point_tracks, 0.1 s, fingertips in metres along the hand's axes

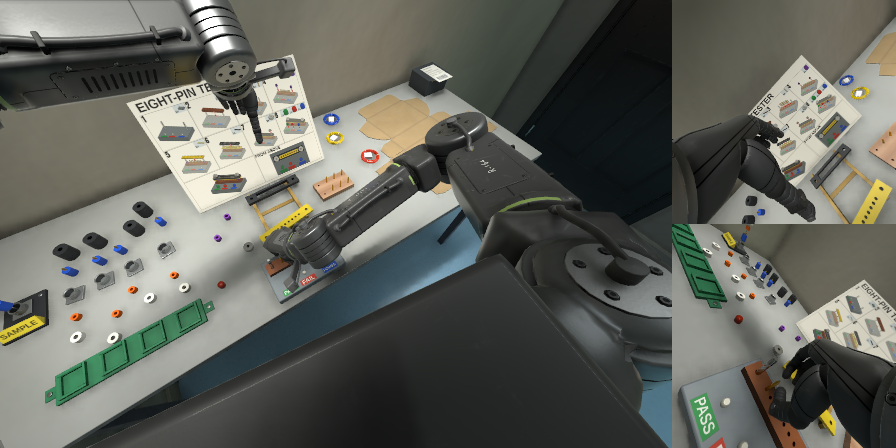R -131 81 597, -5 47 88, -86 -47 20, 6, tips 15 26 90, 15 53 91, 6 37 62, -8 33 55, -18 33 49. L -165 -201 483, 0 51 86, 40 79 -47, 81, tips 13 10 103, 18 -89 104, 3 -90 105, -11 -90 102, -24 -88 86. Base. Camera 1434, 0 -51 -86
0: (272.7, 235.0, 0.492)
1: (285.6, 258.8, 0.595)
2: (277.0, 253.6, 0.600)
3 thumb: (0.015, 0.026, 0.090)
4 index: (0.015, 0.053, 0.091)
5 middle: (0.006, 0.037, 0.062)
6 ring: (-0.008, 0.033, 0.055)
7 little: (-0.018, 0.033, 0.049)
10: (229.1, 54.7, 0.381)
11: (258.1, 137.4, 0.460)
12: (245.7, 107.4, 0.507)
13 thumb: (0.013, 0.010, 0.103)
14 index: (0.018, -0.089, 0.104)
15 middle: (0.003, -0.090, 0.105)
16 ring: (-0.011, -0.090, 0.102)
17 little: (-0.024, -0.088, 0.086)
base: (0.000, 0.000, 0.000)

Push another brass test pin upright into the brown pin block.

0: (275.9, 236.5, 0.493)
1: (287.4, 260.2, 0.595)
2: (278.7, 254.8, 0.600)
3 thumb: (0.014, 0.026, 0.090)
7 little: (-0.018, 0.033, 0.050)
10: (229.2, 54.7, 0.381)
11: (258.2, 137.4, 0.460)
12: (245.7, 107.3, 0.507)
